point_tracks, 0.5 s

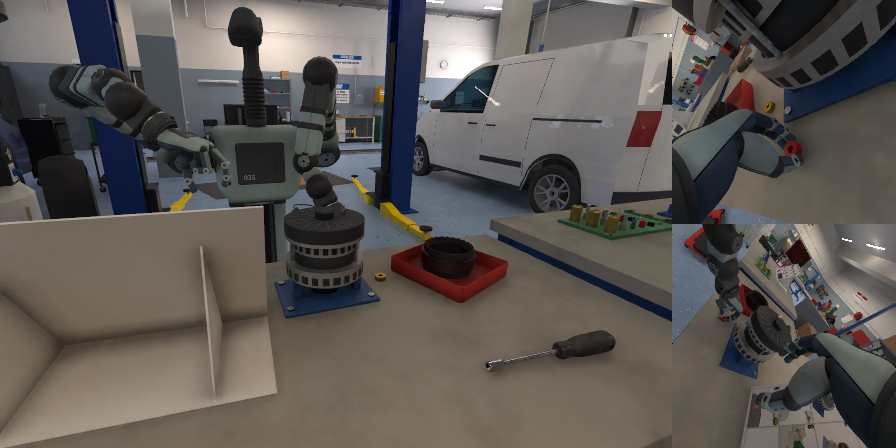R -249 -79 664, 21 93 29, 97 -17 -17, 57, tips 12 5 104, 20 74 105, 6 74 105, -8 34 55. L 18 95 863, -2 95 32, -76 -22 61, 17, tips 13 -24 105, 20 -53 105, 5 -53 105, -8 -34 56. Base. Camera 384, 1 -95 -33
0: (187.7, 120.6, 0.629)
1: (190.8, 186.5, 0.671)
2: (226.2, 179.2, 0.657)
3: (0.012, 0.005, 0.104)
4: (0.020, 0.074, 0.105)
5: (0.006, 0.074, 0.105)
6: (-0.008, 0.034, 0.055)
10: (343.5, 215.3, 0.825)
11: (336.6, 258.0, 0.874)
12: (347.8, 262.2, 0.852)
13: (0.013, -0.024, 0.105)
14: (0.020, -0.053, 0.105)
15: (0.005, -0.053, 0.105)
16: (-0.008, -0.034, 0.056)
base: (0.000, 0.000, 0.000)

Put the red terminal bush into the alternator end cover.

0: (187.6, 120.6, 0.629)
1: (190.6, 186.4, 0.671)
2: (226.1, 179.1, 0.657)
3: (0.012, 0.004, 0.104)
10: (343.3, 215.6, 0.825)
11: (338.8, 259.2, 0.870)
12: (344.9, 261.5, 0.858)
13: (0.014, -0.034, 0.102)
14: (0.020, -0.049, 0.104)
15: (0.005, -0.049, 0.104)
16: (-0.008, -0.034, 0.053)
